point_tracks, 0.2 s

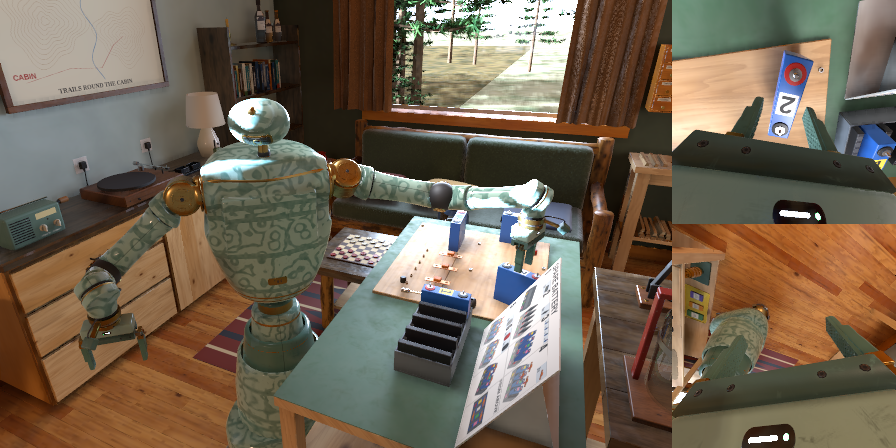R -538 335 1112, -1 87 49, -97 12 -23, 110. L 543 116 1296, 2 91 40, -72 29 -63, 56. Base. Camera 802, -2 -91 -41
0: (106.1, 320.9, 1.053)
1: (145.7, 353.0, 1.127)
2: (89.2, 363.0, 1.097)
10: (529.2, 225.2, 1.248)
11: (516.7, 267.8, 1.272)
12: (528.5, 258.6, 1.320)
base: (0.000, 0.000, 0.000)

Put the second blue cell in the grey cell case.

0: (106.1, 320.9, 1.053)
1: (145.7, 352.9, 1.127)
2: (89.2, 363.0, 1.097)
10: (528.0, 230.2, 1.250)
11: (515.5, 272.5, 1.275)
12: (527.6, 263.3, 1.322)
